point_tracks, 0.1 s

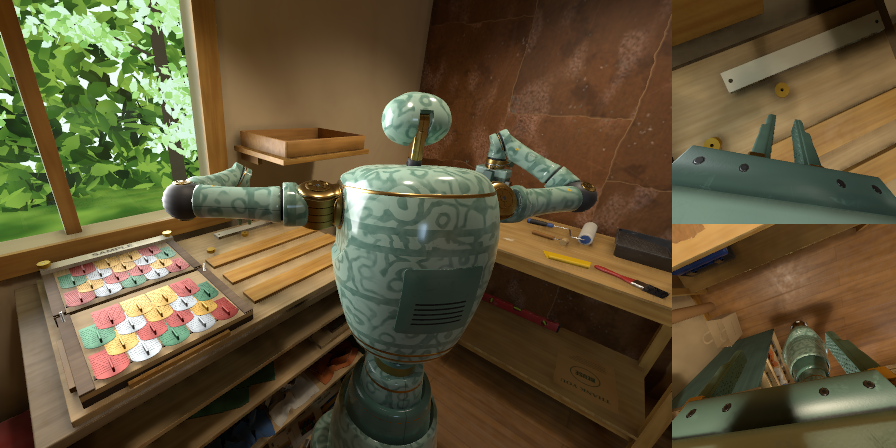R 562 -93 1127, -7 91 40, 65 34 -68, 110. L -343 -12 1127, -13 69 72, 98 -2 19, 24. Base. Camera 567, 6 -92 -40
0: (493.3, 166.7, 1.079)
1: (468.0, 193.4, 1.171)
2: (502.2, 203.4, 1.083)
10: (240.7, 195.9, 1.042)
11: (249.9, 219.8, 1.132)
12: (237.8, 220.0, 1.123)
base: (0.000, 0.000, 0.000)

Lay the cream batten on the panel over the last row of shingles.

10: (240.6, 195.7, 1.044)
11: (254.2, 219.2, 1.138)
12: (233.3, 220.4, 1.120)
base: (0.000, 0.000, -0.001)
